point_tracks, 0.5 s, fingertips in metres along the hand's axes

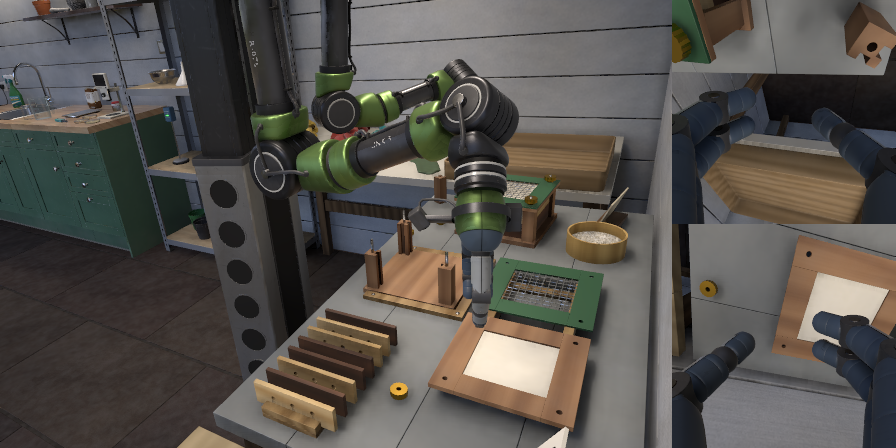R 183 99 628, 10 91 40, 22 -42 88, 42, tips 0 -31 146, 12 29 147, -12 29 147. L 364 -195 1406, 41 81 41, -69 -1 72, 41, tips 0 30 145, 12 -29 147, -12 -29 146. Base. Camera 565, -10 -91 -40
0: (479.1, 214.1, 0.579)
1: (478.8, 313.8, 0.600)
2: (476.8, 286.9, 0.655)
3 thumb: (0.000, -0.031, 0.146)
4 index: (0.012, 0.029, 0.147)
5 middle: (-0.012, 0.029, 0.147)
10: (448.3, 117.7, 1.357)
11: (452.5, 156.3, 1.428)
12: (471.2, 154.3, 1.383)
13 thumb: (0.000, 0.030, 0.145)
14 index: (0.012, -0.029, 0.147)
15 middle: (-0.012, -0.029, 0.146)
base: (0.000, 0.000, 0.000)

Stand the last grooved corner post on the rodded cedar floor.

0: (479.7, 214.3, 0.579)
1: (479.3, 313.9, 0.600)
2: (477.2, 287.2, 0.655)
3 thumb: (0.000, -0.030, 0.146)
5 middle: (-0.012, 0.028, 0.147)
10: (442.2, 121.5, 1.368)
11: (435.6, 160.5, 1.442)
12: (450.1, 164.9, 1.391)
14 index: (0.012, -0.029, 0.146)
